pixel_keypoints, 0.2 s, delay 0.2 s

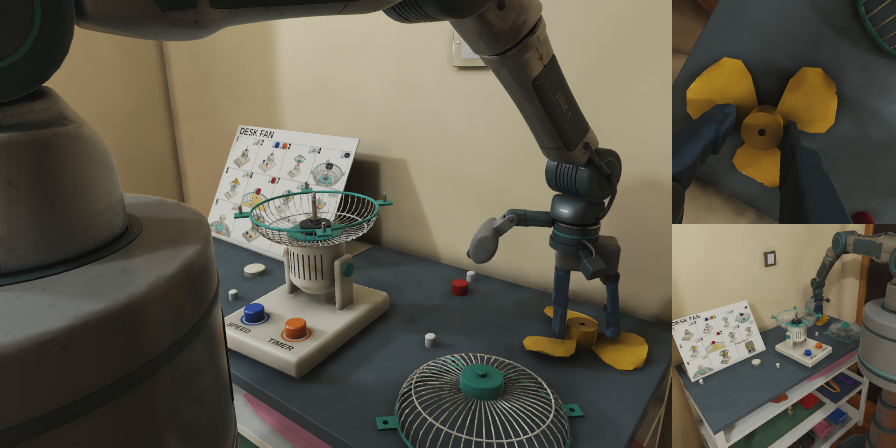R 361 159 820, 4 94 33, -94 -7 33, 56. Base. Camera 464, -4 -94 -33

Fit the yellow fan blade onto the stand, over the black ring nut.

R734544500738651508714646492
